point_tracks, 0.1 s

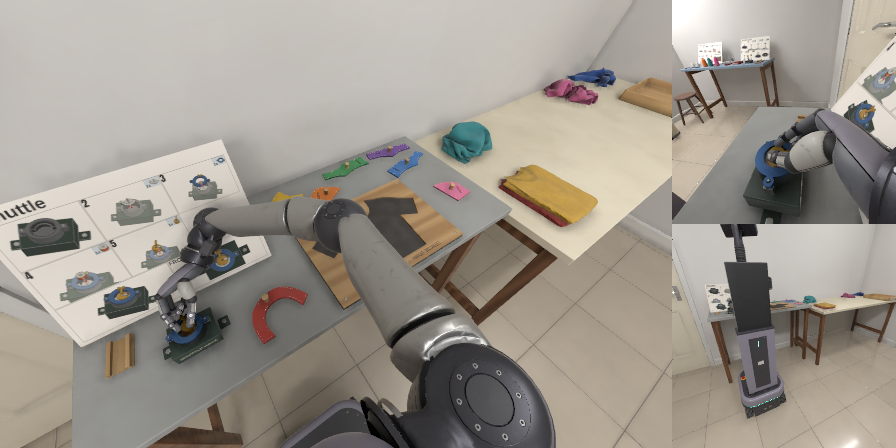R -295 193 504, 30 95 -4, -93 28 -25, 2, tips 13 29 105, 13 50 106, 5 37 63, -8 34 56. Base. Camera 1396, 0 -65 -76
0: (165.5, 263.3, 0.509)
1: (188.2, 320.8, 0.507)
2: (176.2, 325.0, 0.502)
3: (0.013, 0.029, 0.105)
4: (0.013, 0.050, 0.106)
5: (0.005, 0.037, 0.063)
6: (-0.008, 0.034, 0.056)
base: (0.000, 0.000, 0.000)

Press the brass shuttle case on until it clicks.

0: (163.5, 259.7, 0.505)
1: (186.0, 317.8, 0.503)
2: (174.8, 321.7, 0.498)
3: (0.010, 0.031, 0.104)
4: (0.013, 0.049, 0.106)
6: (-0.008, 0.034, 0.055)
